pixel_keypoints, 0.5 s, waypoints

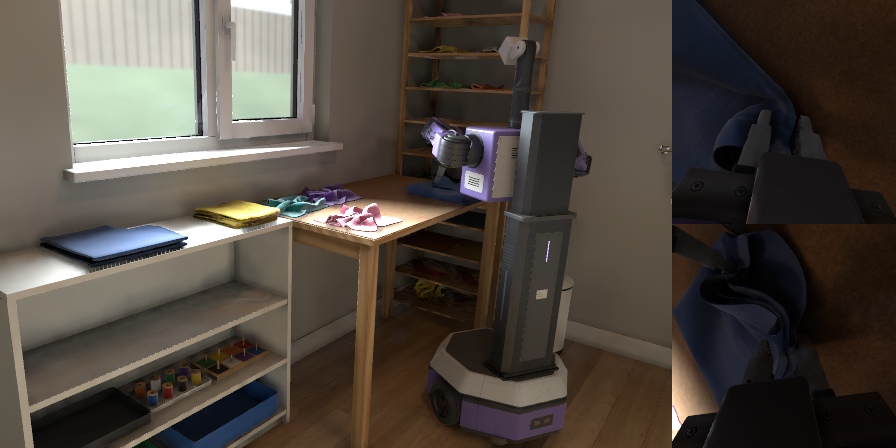R 566 -168 2382, -63 73 26, 72 43 55, 28. L 459 -195 2462, -33 94 4, 13 1 99, 29. Base. Camera 1243, 3 -97 -25

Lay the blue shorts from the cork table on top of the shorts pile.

R648406498625433499634442501 L609393499600431504600431499 B500500500
